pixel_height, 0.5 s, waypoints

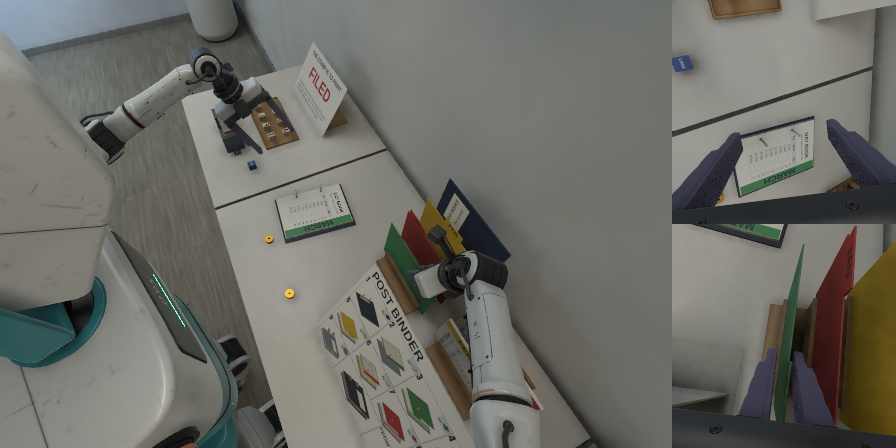R 185 743 308, -17 91 39, 91 0 41, 18. L -186 701 710, 46 89 -1, 83 -43 35, 102. Base. Camera 887, -1 86 51, 100 1 0

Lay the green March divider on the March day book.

R419268167500500500482
